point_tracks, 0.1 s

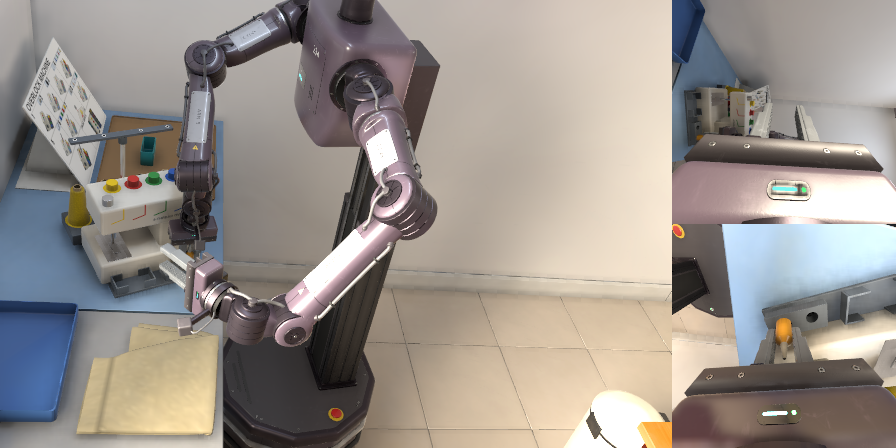R -372 79 1789, -24 65 72, -91 10 -40, 23. L -312 64 1311, -77 -50 41, 18 -78 -60, 32. Base. Camera 1282, 18 -77 -61
0: (192.8, 223.2, 1.703)
1: (196.6, 253.2, 1.798)
2: (179.7, 255.2, 1.781)
10: (211.8, 292.3, 1.262)
11: (167.5, 247.0, 1.296)
12: (166.4, 268.0, 1.327)
base: (0.000, 0.000, 0.000)

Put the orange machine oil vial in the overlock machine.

0: (192.6, 225.1, 1.706)
1: (196.0, 254.9, 1.801)
2: (180.1, 256.9, 1.785)
